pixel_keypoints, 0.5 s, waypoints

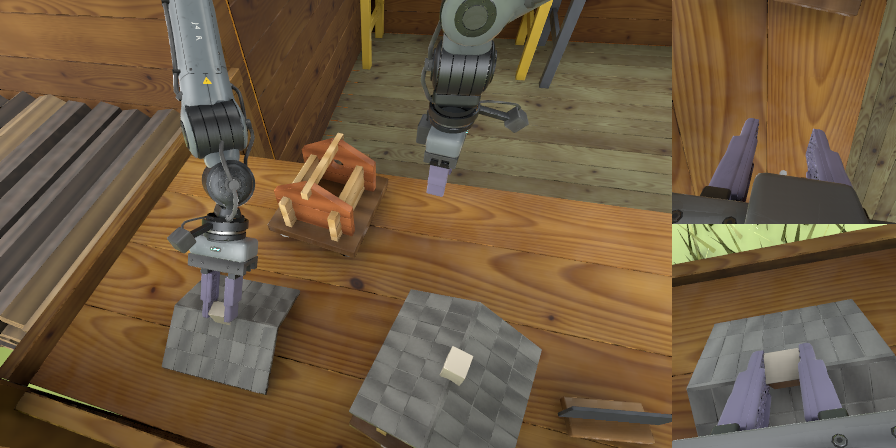R -187 140 595, -11 98 17, -97 -15 21, 27. L 181 -81 639, 9 59 80, 40 -76 51, 45. Camera 621, -9 -59 -80

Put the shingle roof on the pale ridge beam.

R371475389374597397362593388 L614345501607410501597448500
